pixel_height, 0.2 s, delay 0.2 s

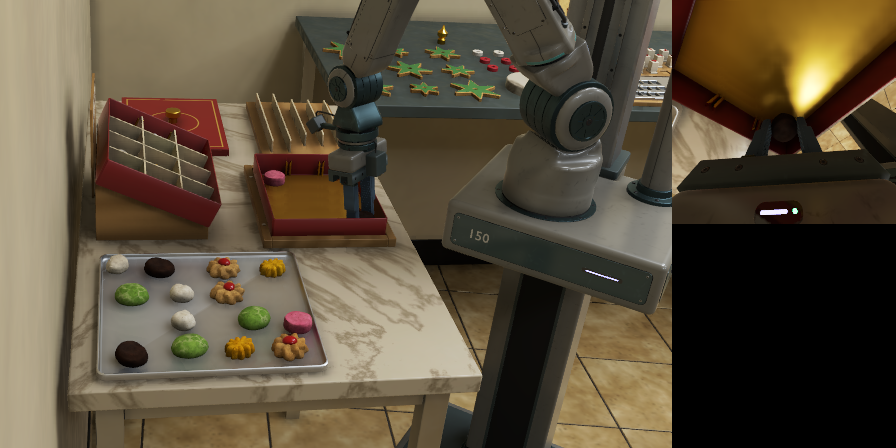R 114 734 1418, 14 99 -9, 55 -1 83, 36. Base. Camera 755, 5 47 88, 100 -10 0

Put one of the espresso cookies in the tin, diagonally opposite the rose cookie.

R358221005500500500498 B500500500
